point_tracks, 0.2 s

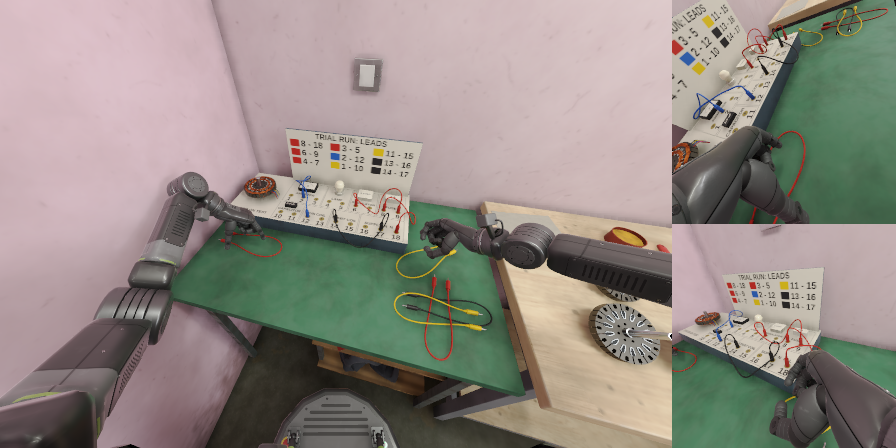R 231 58 604, -67 50 55, 3 -71 70, 12, tips 17 28 107, 17 66 107, 6 43 74, -10 40 66, -21 39 59. L -286 54 711, -5 82 56, -87 24 -43, 65, tips 15 8 124, 15 -101 125, 6 -44 74, -10 -40 66, -22 -39 60. Base. Head 0 45. Camera 1460, 0 -70 -71
0: (464.5, 221.9, 0.539)
1: (422.1, 249.1, 0.593)
2: (419.3, 239.9, 0.615)
3: (0.017, 0.028, 0.107)
4: (0.017, 0.066, 0.107)
5: (0.006, 0.043, 0.074)
6: (-0.010, 0.040, 0.066)
7: (-0.021, 0.039, 0.059)
10: (237.5, 207.4, 0.643)
11: (230.4, 243.8, 0.693)
12: (258.4, 236.5, 0.730)
13: (0.015, 0.008, 0.124)
14: (0.015, -0.101, 0.125)
15: (0.006, -0.044, 0.074)
16: (-0.010, -0.040, 0.066)
17: (-0.022, -0.039, 0.060)
base: (0.000, 0.000, 0.000)
head: (-0.001, 0.784)

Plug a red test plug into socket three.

0: (464.4, 221.9, 0.539)
1: (422.0, 249.1, 0.593)
2: (419.2, 239.9, 0.616)
3: (0.018, 0.029, 0.106)
5: (0.006, 0.043, 0.075)
10: (238.1, 210.0, 0.649)
11: (231.1, 245.9, 0.699)
12: (258.9, 238.5, 0.735)
13: (0.015, 0.007, 0.125)
16: (-0.010, -0.040, 0.067)
17: (-0.021, -0.038, 0.060)
head: (-0.002, 0.784)
